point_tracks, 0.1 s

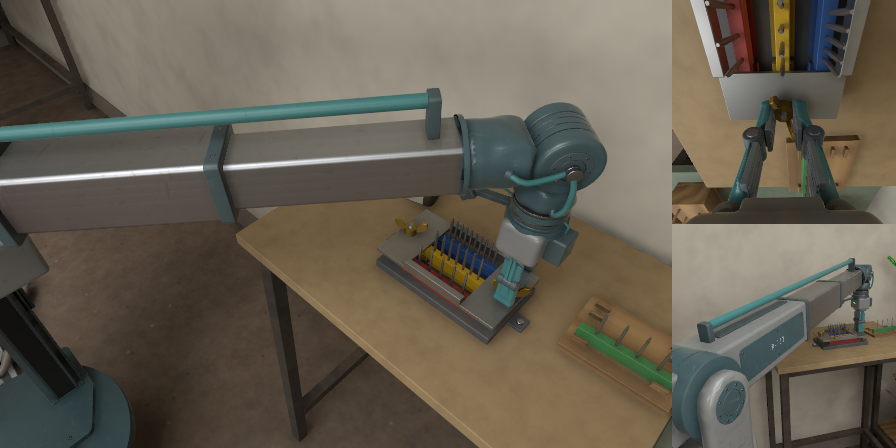R 232 84 688, 2 71 71, 70 -51 50, 17. Base. Camera 609, -2 -71 -71
0: (533.0, 222.3, 0.604)
1: (503.0, 294.7, 0.679)
2: (517.7, 278.8, 0.697)
base: (0.000, 0.000, 0.000)

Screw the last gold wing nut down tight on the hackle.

0: (533.2, 222.3, 0.604)
1: (504.4, 289.3, 0.685)
2: (516.5, 283.8, 0.691)
